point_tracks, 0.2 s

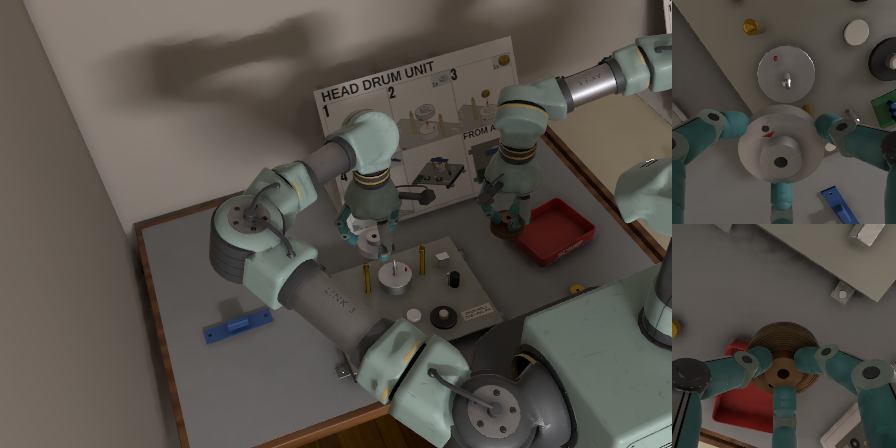R 310 -13 1286, 8 69 72, -33 -66 67, 21, tips 0 -19 146, 15 8 146, -17 10 146. L 69 29 1254, 8 69 72, 34 66 -67, 56, tips 0 34 146, 31 -19 147, -32 -21 146. Base. Camera 1066, -9 -69 -72
0: (513.8, 166.0, 1.200)
1: (512.7, 223.3, 1.273)
2: (501.5, 208.4, 1.300)
3: (0.000, -0.019, 0.146)
4: (0.015, 0.008, 0.146)
5: (-0.017, 0.010, 0.146)
10: (371.4, 190.3, 1.168)
11: (382.8, 254.6, 1.229)
12: (366.4, 225.3, 1.280)
13: (0.000, 0.034, 0.146)
14: (0.031, -0.019, 0.147)
15: (-0.032, -0.021, 0.146)
base: (0.000, 0.000, 0.000)

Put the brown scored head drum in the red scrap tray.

0: (547.0, 165.9, 1.221)
1: (542.3, 219.6, 1.299)
2: (534.9, 210.3, 1.316)
3: (0.000, -0.006, 0.140)
4: (0.000, 0.001, 0.138)
5: (-0.001, 0.000, 0.137)
10: (392.2, 193.4, 1.159)
11: (401.6, 254.9, 1.225)
12: (387.3, 231.1, 1.266)
13: (0.000, 0.024, 0.143)
14: (0.012, -0.012, 0.141)
15: (-0.012, -0.012, 0.140)
